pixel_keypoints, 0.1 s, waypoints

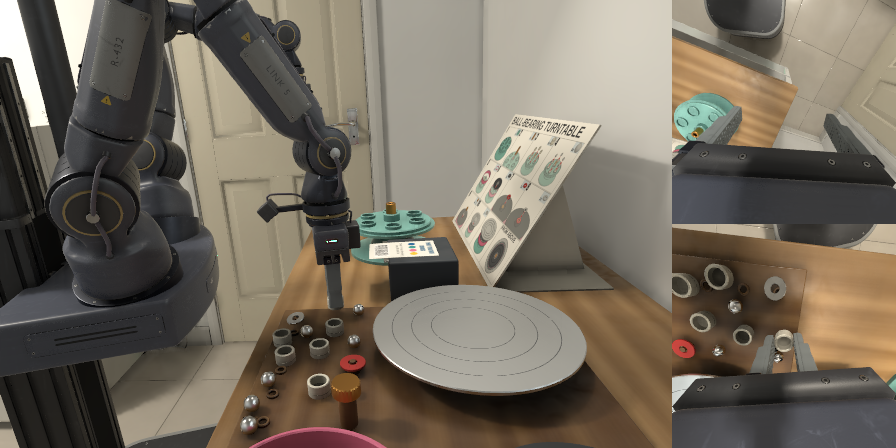R -2 110 660, 8 96 28, -10 -27 96, 25. L -101 -238 1084, 8 96 28, -20 -26 95, 110. Base. Camera 329, -8 -96 -28

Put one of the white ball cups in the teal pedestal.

R506420545512531562510526525 L455287501457359501463362501 B500500500
